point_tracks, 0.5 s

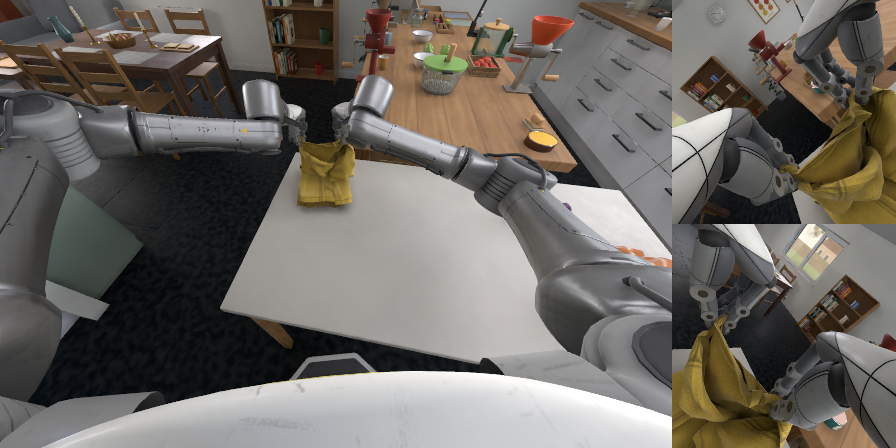R 17 -274 719, -2 42 91, -43 -83 37, 1, tips 17 40 136, 25 56 136, 7 57 137, -11 51 132. L -118 -266 713, -2 42 91, -26 87 -41, 0, tips 17 -43 135, 27 -57 137, 6 -48 133, -11 -51 132. Base. Camera 1412, 0 -60 -80
0: (342.2, 104.2, 0.610)
1: (341.8, 140.0, 0.715)
2: (339.0, 135.5, 0.723)
3: (0.017, 0.040, 0.136)
4: (0.025, 0.056, 0.136)
5: (0.007, 0.057, 0.137)
6: (-0.011, 0.051, 0.132)
10: (292.3, 105.7, 0.604)
11: (296.9, 141.8, 0.709)
12: (299.0, 137.3, 0.717)
13: (0.017, -0.043, 0.135)
14: (0.027, -0.057, 0.137)
15: (0.006, -0.048, 0.133)
16: (-0.011, -0.051, 0.132)
base: (0.000, 0.000, 0.000)

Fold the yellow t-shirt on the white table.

0: (341.7, 90.7, 0.614)
1: (341.0, 126.4, 0.724)
2: (338.3, 122.0, 0.730)
3: (0.020, 0.066, 0.126)
4: (0.022, 0.041, 0.130)
5: (0.006, 0.048, 0.132)
10: (291.2, 92.3, 0.606)
11: (296.1, 128.3, 0.715)
12: (298.1, 123.6, 0.722)
13: (0.020, -0.065, 0.126)
14: (0.022, -0.041, 0.130)
15: (0.006, -0.046, 0.132)
